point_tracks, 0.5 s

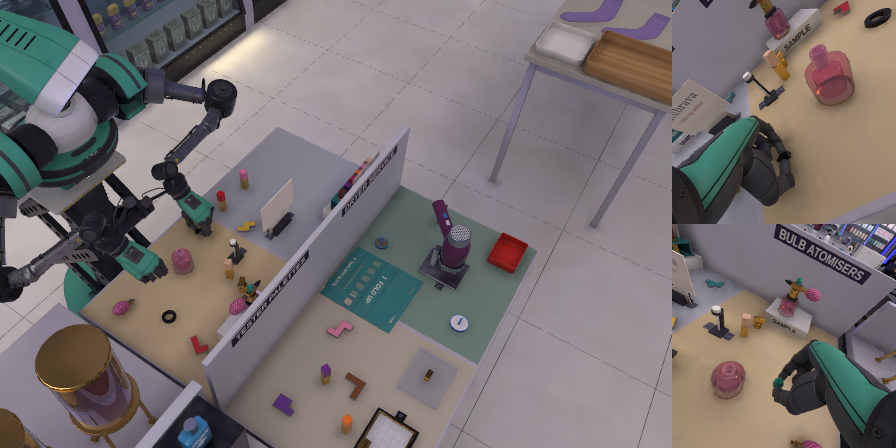R -470 124 1552, 9 43 90, 86 43 -29, 4, tips 16 33 124, 16 59 125, 7 45 63, -10 43 57, -22 42 51. L -411 26 1766, -3 63 78, -84 -43 32, 3, tips 17 -34 106, 18 -58 107, 6 -45 62, -10 -43 56, -22 -41 51. Base. Camera 1397, 3 -63 -78
0: (140.6, 252.1, 1.444)
1: (154.8, 267.6, 1.555)
2: (161.7, 271.7, 1.548)
3: (0.016, 0.033, 0.124)
4: (0.016, 0.059, 0.125)
5: (0.007, 0.045, 0.063)
6: (-0.010, 0.043, 0.057)
7: (-0.022, 0.042, 0.051)
10: (192.6, 205.8, 1.672)
11: (196.1, 230.0, 1.769)
12: (201.9, 233.3, 1.762)
13: (0.017, -0.034, 0.106)
14: (0.018, -0.058, 0.107)
15: (0.006, -0.045, 0.062)
16: (-0.010, -0.043, 0.056)
17: (-0.022, -0.041, 0.051)
base: (0.000, 0.000, 0.000)

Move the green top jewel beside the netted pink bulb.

0: (134.9, 249.8, 1.454)
1: (153.8, 267.5, 1.562)
2: (157.3, 272.7, 1.552)
3: (0.016, 0.041, 0.122)
4: (0.017, 0.052, 0.123)
6: (-0.010, 0.042, 0.056)
7: (-0.021, 0.041, 0.051)
10: (195.8, 193.0, 1.651)
11: (198.7, 217.4, 1.749)
12: (205.5, 222.2, 1.738)
13: (0.017, -0.030, 0.106)
14: (0.017, -0.062, 0.107)
15: (0.006, -0.045, 0.065)
16: (-0.010, -0.042, 0.058)
17: (-0.021, -0.041, 0.052)
